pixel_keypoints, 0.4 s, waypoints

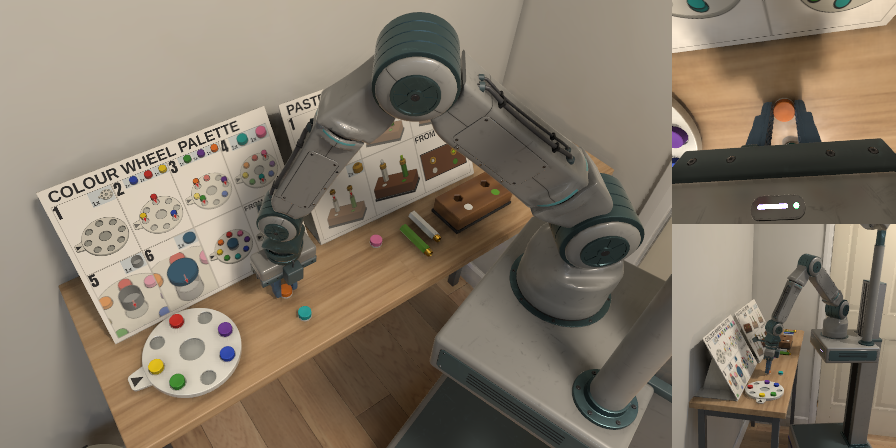R -99 121 1067, -5 61 79, 84 -40 36, 24. Base. Camera 893, 0 -67 -74

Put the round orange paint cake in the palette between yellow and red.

R446520474443579480452572472 B500500500
